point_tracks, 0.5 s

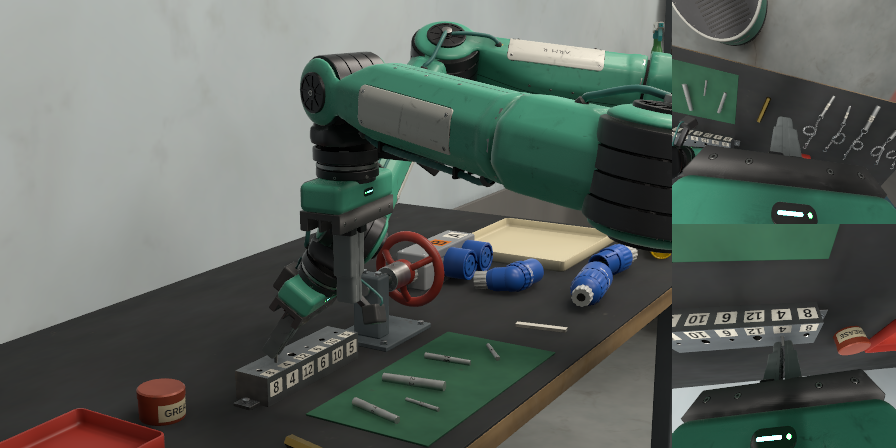R -83 165 1468, -50 76 42, -42 22 -88, 4. L 14 68 1128, 2 97 24, -51 21 -83, 0. Camera 559, -2 -97 -23
0: (317.3, 279.5, 1.417)
1: (277.9, 342.0, 1.478)
2: (269.7, 347.7, 1.457)
10: (346.5, 175.4, 1.100)
11: (343.5, 291.4, 1.120)
12: (353.1, 286.4, 1.136)

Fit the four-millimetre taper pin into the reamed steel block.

0: (318.1, 274.6, 1.415)
1: (286.9, 331.6, 1.499)
2: (260.9, 349.0, 1.432)
10: (347.2, 175.1, 1.099)
11: (344.0, 291.1, 1.120)
12: (353.6, 286.1, 1.136)
